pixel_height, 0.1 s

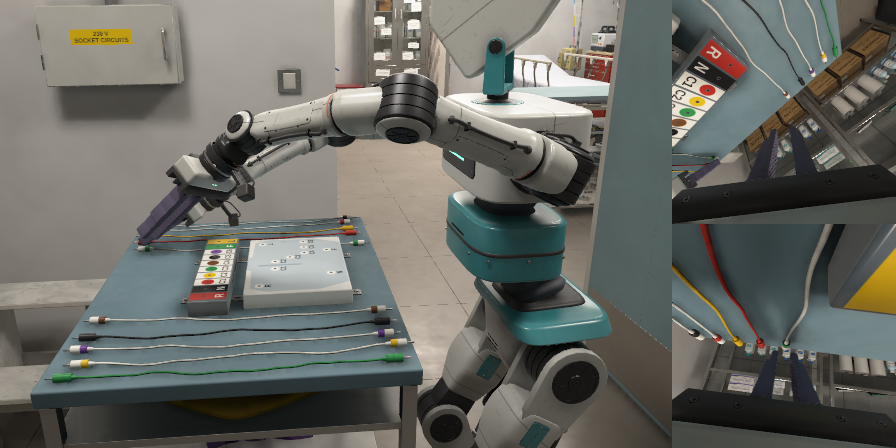R -460 485 1348, -85 53 -3, 4 0 -100, 22. L -342 358 1028, -73 68 2, -35 -36 -87, 22. Base. Camera 523, 0 32 95, 100 2 0

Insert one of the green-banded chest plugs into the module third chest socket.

L122253130529475512500 B500500500
